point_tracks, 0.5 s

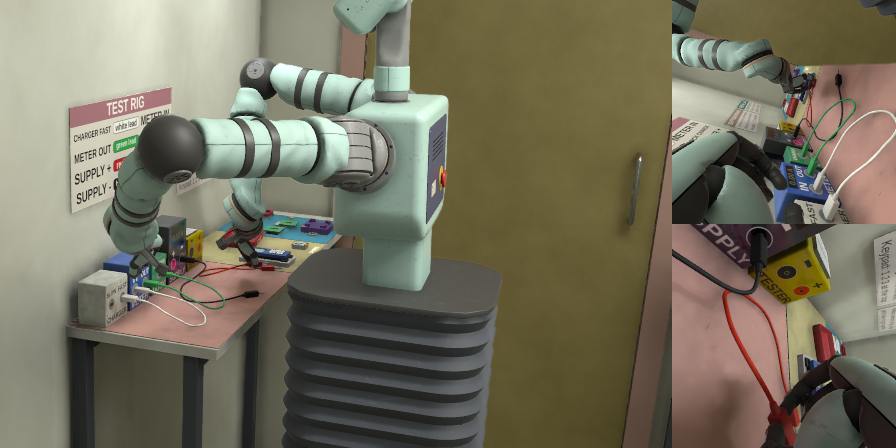R -184 95 2019, 33 86 40, -42 -25 87, 3, tips 16 28 91, 16 48 91, 6 38 52. L -362 85 1654, -38 71 59, -32 50 -80, 8, tips 15 -25 91, 15 -54 92, 6 -36 62. Base. Camera 651, 6 -97 -25
0: (233.6, 219.7, 1.971)
1: (255.1, 266.7, 2.009)
2: (251.7, 263.7, 2.029)
3: (0.016, 0.028, 0.091)
4: (0.016, 0.048, 0.091)
5: (0.006, 0.038, 0.052)
10: (156.1, 222.7, 1.582)
11: (135.4, 272.9, 1.642)
12: (142.9, 264.8, 1.665)
13: (0.015, -0.025, 0.091)
14: (0.015, -0.054, 0.092)
15: (0.006, -0.036, 0.062)
base: (0.000, 0.000, 0.000)

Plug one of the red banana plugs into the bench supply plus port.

0: (242.6, 201.5, 1.916)
1: (261.9, 247.5, 1.972)
2: (256.0, 245.4, 1.985)
3: (0.017, 0.038, 0.085)
4: (0.017, 0.039, 0.086)
10: (156.0, 221.8, 1.582)
11: (135.1, 272.0, 1.642)
12: (142.7, 263.9, 1.664)
13: (0.016, -0.024, 0.091)
14: (0.014, -0.054, 0.092)
15: (0.006, -0.037, 0.062)
